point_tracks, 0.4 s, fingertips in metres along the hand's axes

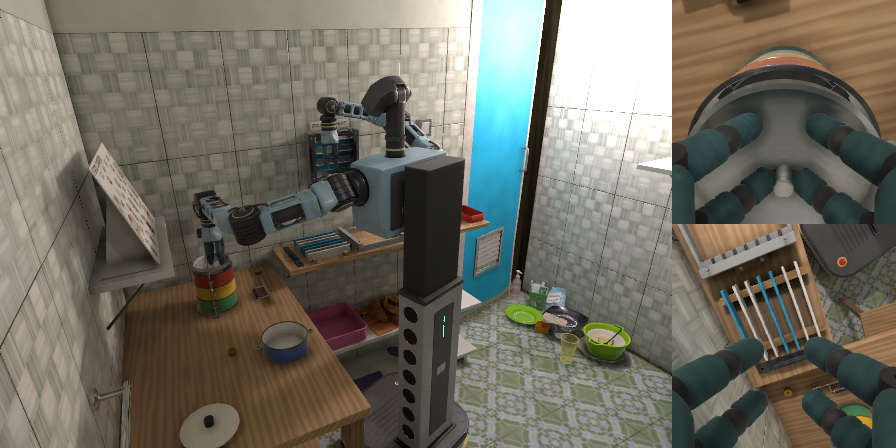R -20 -235 1599, 5 93 36, 8 36 -93, 22, tips 19 -19 131, 19 19 131, -19 19 131, -19 -19 131. L -427 126 1457, 5 93 37, 16 36 -92, 24, tips 19 20 131, 19 -20 131, -19 -12 129, -19 12 129. Base. Camera 817, -5 -93 -37
0: (328.3, 132.3, 1.556)
1: (329.5, 162.0, 1.619)
2: (330.3, 164.4, 1.579)
3 thumb: (0.019, -0.019, 0.131)
4 index: (0.019, 0.019, 0.131)
5 middle: (-0.019, 0.019, 0.131)
6 ring: (-0.019, -0.019, 0.131)
10: (210.2, 227.4, 1.413)
11: (215.1, 261.0, 1.437)
12: (216.5, 255.7, 1.478)
13 thumb: (0.019, 0.020, 0.131)
14 index: (0.019, -0.020, 0.131)
15 middle: (-0.019, -0.012, 0.129)
16 ring: (-0.019, 0.012, 0.129)
base: (0.000, 0.000, 0.000)

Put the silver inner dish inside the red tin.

0: (328.3, 132.3, 1.556)
1: (329.6, 162.0, 1.619)
2: (330.3, 164.3, 1.579)
3 thumb: (0.019, -0.020, 0.131)
6 ring: (-0.019, -0.020, 0.131)
10: (210.2, 230.5, 1.415)
11: (215.7, 263.9, 1.441)
12: (217.1, 258.4, 1.481)
15 middle: (-0.019, 0.004, 0.121)
16 ring: (-0.019, -0.004, 0.121)
